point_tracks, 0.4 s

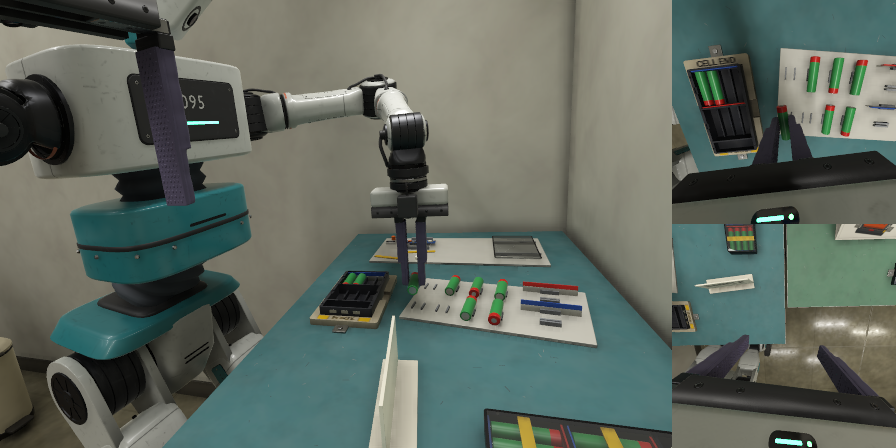R -162 -10 251, 10 97 23, -46 25 -85, 128. L 142 97 687, 10 97 23, 96 -3 -29, 17. Base. Camera 329, -10 -97 -23
0: (42.3, 10.7, 0.224)
1: (181.9, 188.6, 0.314)
2: (-56.4, 239.6, 0.188)
10: (409.2, 212.3, 0.659)
11: (423.2, 276.2, 0.682)
12: (402.5, 276.0, 0.693)
base: (0.000, 0.000, 0.000)

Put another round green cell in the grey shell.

0: (42.4, 10.6, 0.224)
1: (181.9, 188.4, 0.315)
2: (-56.1, 239.3, 0.188)
10: (393.4, 203.0, 0.686)
11: (403.9, 262.8, 0.721)
12: (391.3, 267.2, 0.706)
